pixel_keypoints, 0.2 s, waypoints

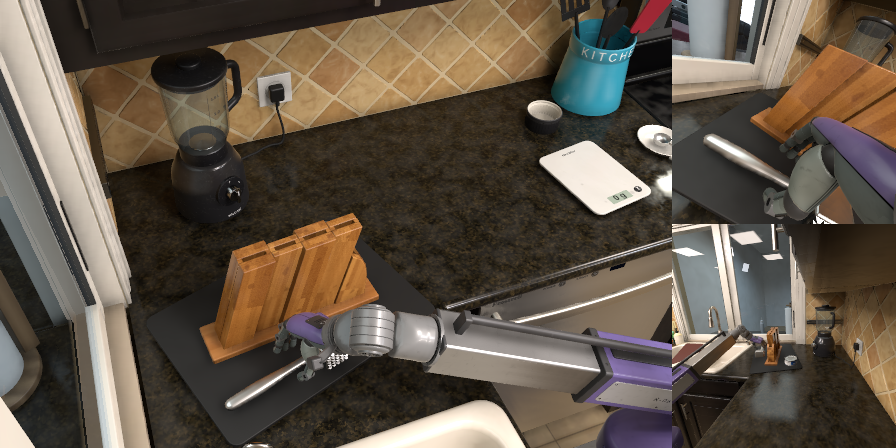R -81 245 1239, -29 73 61, -60 -64 48, 53, tips 15 13 122, 21 82 123, 4 81 123, -12 80 120, -27 82 106. Camera 1116, 0 -70 -72

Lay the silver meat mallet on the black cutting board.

R481618476478715474448658482t500490500i500511499m500512500r500513500l499510497
